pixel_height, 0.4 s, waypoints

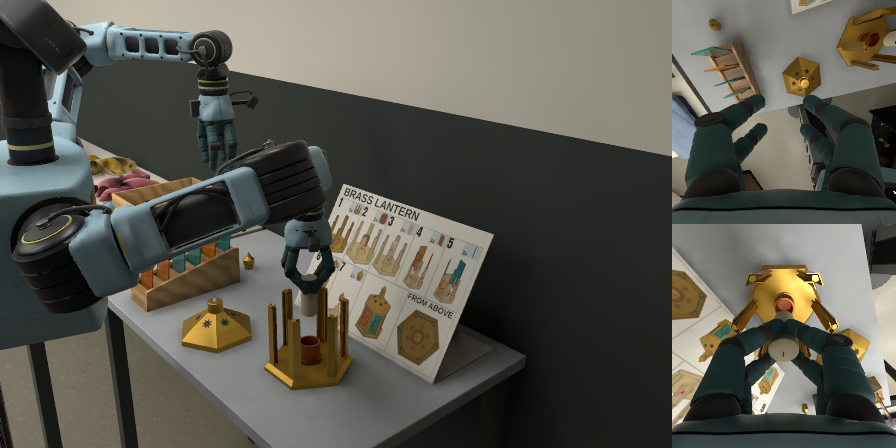R -47 524 1079, 0 100 2, -98 1 -18, 0, tips 19 -7 130, 19 7 130, -19 11 130, -19 -11 131. L -241 343 1288, 0 100 0, 43 0 -90, 38, tips 19 27 131, 19 -27 131, -19 -27 131, -19 27 131. Base. Camera 704, 0 35 94, 100 -1 0

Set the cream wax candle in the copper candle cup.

R308308125500500500500t499509495i500485491m500483491r500518491 L217158361500500500501t500500500i500500500m500500500r500500500 B500500500
